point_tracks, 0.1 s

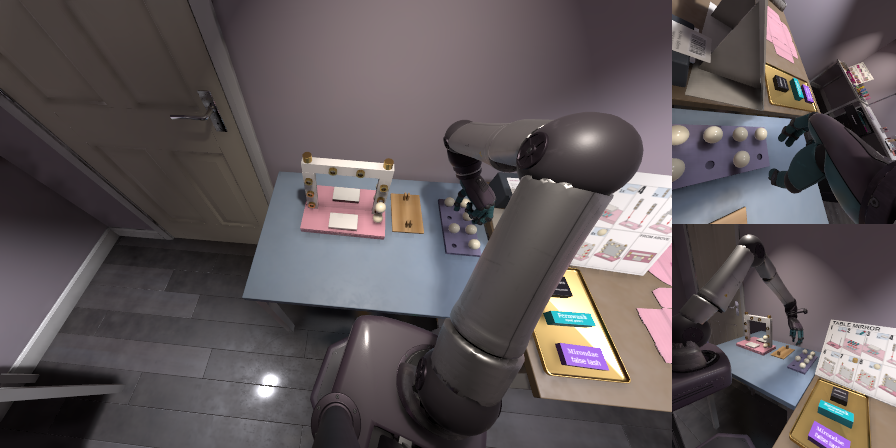R 387 -32 721, -5 60 80, 74 56 -37, 44, tips 15 17 124, 24 77 125, 6 77 125, -10 40 66, -21 39 60. Base. Camera 744, 0 -53 -85
0: (488.6, 182.4, 0.626)
1: (456.1, 206.3, 0.733)
2: (476.5, 218.2, 0.709)
3: (0.015, 0.017, 0.124)
4: (0.024, 0.077, 0.125)
5: (0.006, 0.077, 0.125)
6: (-0.010, 0.040, 0.066)
7: (-0.021, 0.039, 0.060)
base: (0.000, 0.000, 0.000)

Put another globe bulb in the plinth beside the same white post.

0: (509.9, 190.8, 0.673)
1: (471.8, 217.7, 0.754)
2: (492.1, 229.7, 0.731)
3: (0.015, 0.017, 0.125)
4: (0.024, 0.076, 0.125)
5: (0.006, 0.077, 0.126)
